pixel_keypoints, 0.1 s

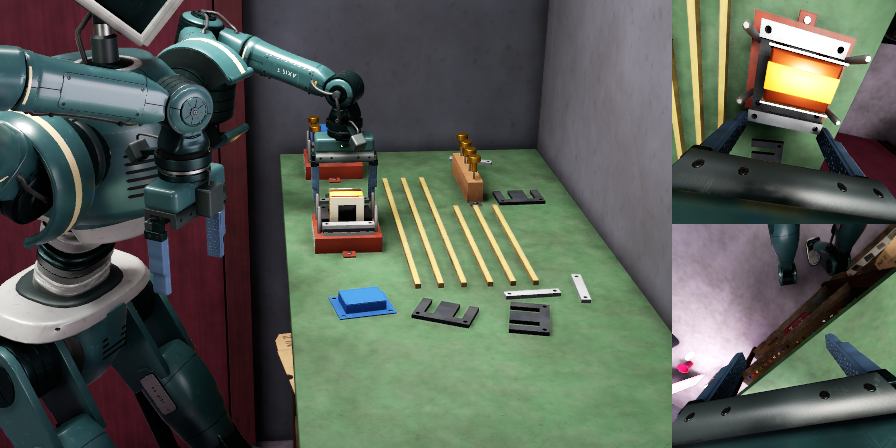R -183 51 1335, 0 92 39, 44 -35 83, 110. L 15 -57 2057, 0 92 39, -100 3 -7, 96. Base. Camera 1623, 0 -92 -39

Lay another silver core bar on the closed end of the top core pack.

R349426500 L508370496481459497534457496 B500500500
